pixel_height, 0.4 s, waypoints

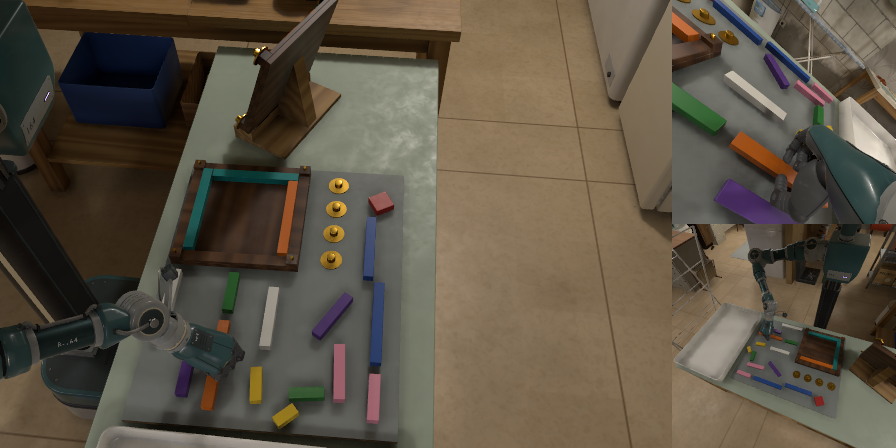R -232 1122 495, -7 100 0, 99 7 -8, 8, tips 18 30 107, 18 62 108, 6 44 73, -10 40 64, -21 39 58. Base. Camera 1144, 0 81 59, 100 1 0

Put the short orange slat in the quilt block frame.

R215360029500500500492t500509496i501490495m500500496r500500496l501500497 B500500500
